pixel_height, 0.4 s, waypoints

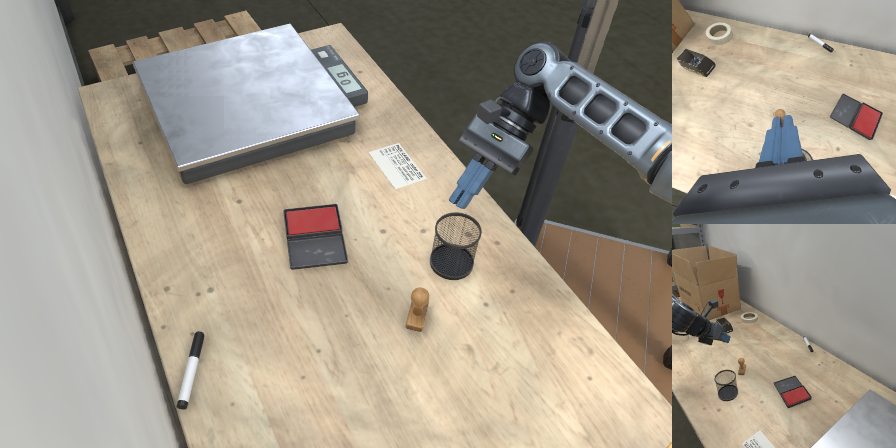R 192 718 698, -51 72 -46, -76 -12 64, 3. Camera 954, 0 74 67, 100 0 0

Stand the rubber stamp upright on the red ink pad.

R438214226481518506553
